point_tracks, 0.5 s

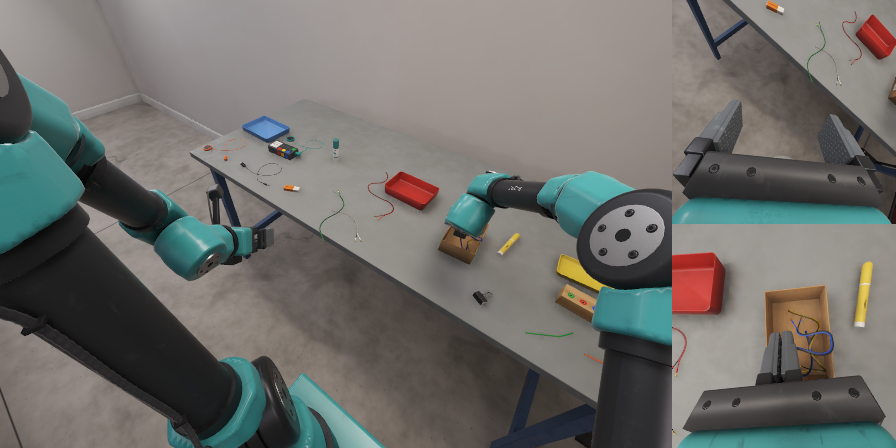R 377 -3 844, 36 7 93, 86 36 -36, 2. L -202 27 661, 19 -8 98, 98 1 -19, 94. Camera 1503, 0 -70 -72
0: (465.7, 218.3, 0.733)
1: (459.3, 220.5, 0.848)
2: (466.8, 223.2, 0.840)
10: (216.4, 242.6, 0.544)
11: (270.6, 235.4, 0.650)
12: (224.9, 234.4, 0.672)

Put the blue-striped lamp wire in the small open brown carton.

0: (475.5, 226.7, 0.783)
1: (467.5, 227.4, 0.899)
2: (476.0, 230.5, 0.890)
